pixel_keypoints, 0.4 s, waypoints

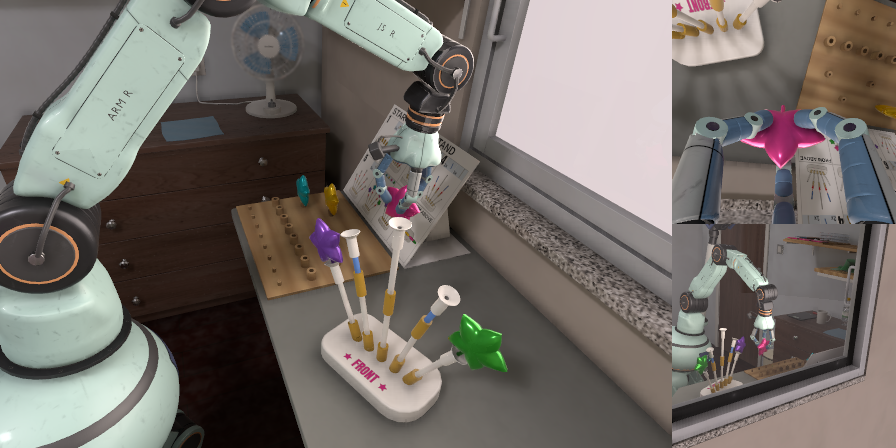R 117 -44 787, -17 80 58, -6 -59 80, 31, tips 0 -22 145, 18 10 145, -24 13 147. Base. Camera 652, 3 -83 -56

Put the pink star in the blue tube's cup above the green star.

R615385360591489386584469373t499506498i489499496m516491493 B500500500
